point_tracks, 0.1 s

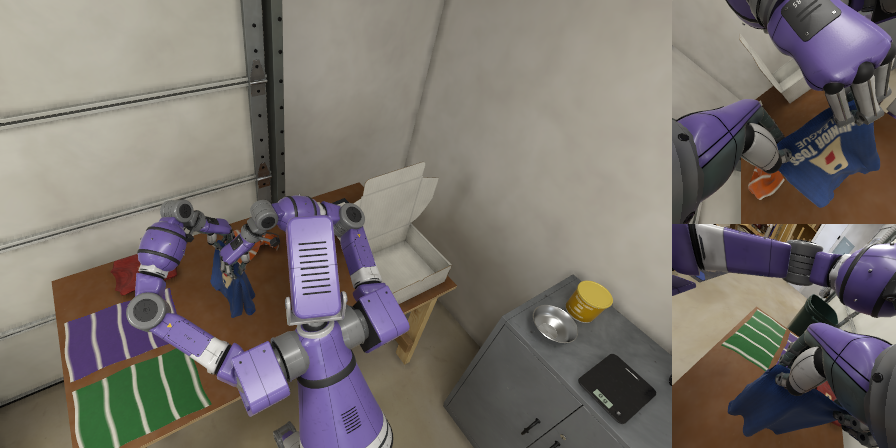R -308 153 1250, -8 71 70, -86 31 -41, 2, tips 16 42 123, 22 59 126, 5 59 126, -13 54 122. L -375 79 1317, -8 71 70, -86 31 -41, 2, tips 15 -43 121, 16 -60 125, 4 -59 125, -13 -55 122. Base. Camera 1390, 8 -71 -70
0: (233.0, 246.4, 1.166)
1: (240.2, 270.6, 1.255)
2: (233.4, 273.1, 1.246)
3: (0.016, 0.042, 0.123)
4: (0.022, 0.059, 0.126)
5: (0.005, 0.059, 0.126)
6: (-0.013, 0.054, 0.122)
10: (216.7, 221.1, 1.233)
11: (218.2, 248.1, 1.313)
12: (224.6, 245.9, 1.321)
13: (0.015, -0.043, 0.121)
14: (0.016, -0.060, 0.125)
15: (0.004, -0.059, 0.125)
16: (-0.013, -0.055, 0.122)
base: (0.000, 0.000, 0.000)

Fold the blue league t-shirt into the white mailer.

0: (233.2, 246.4, 1.165)
1: (240.0, 270.7, 1.254)
2: (233.8, 273.0, 1.246)
3: (0.020, 0.075, 0.104)
4: (0.019, 0.034, 0.114)
5: (0.005, 0.045, 0.119)
6: (-0.013, 0.052, 0.121)
10: (216.8, 221.1, 1.233)
11: (218.5, 248.0, 1.313)
12: (224.4, 246.0, 1.321)
13: (0.020, -0.072, 0.105)
14: (0.020, -0.037, 0.115)
15: (0.005, -0.049, 0.120)
16: (-0.012, -0.055, 0.122)
base: (-0.003, -0.013, 0.000)
